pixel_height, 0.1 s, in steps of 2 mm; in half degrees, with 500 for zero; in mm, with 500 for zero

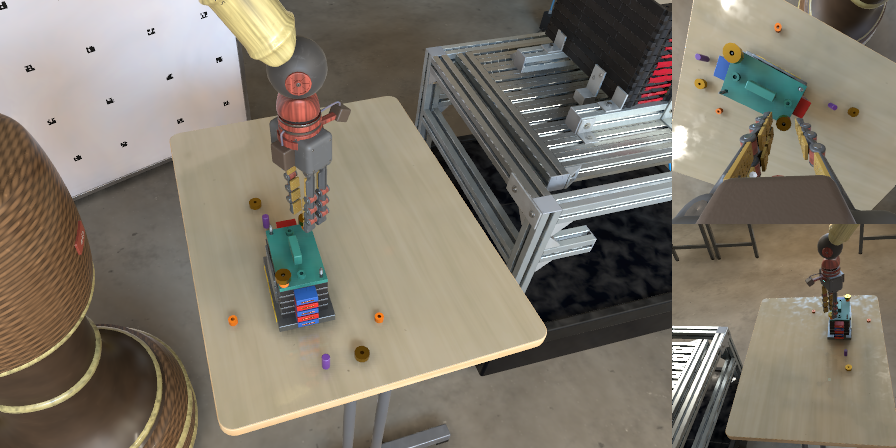R -47 690 656, 1 100 0, -70 1 71, 36. Camera 1538, 1 74 67, 100 -1 0

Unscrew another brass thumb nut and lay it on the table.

R305213420501501500500
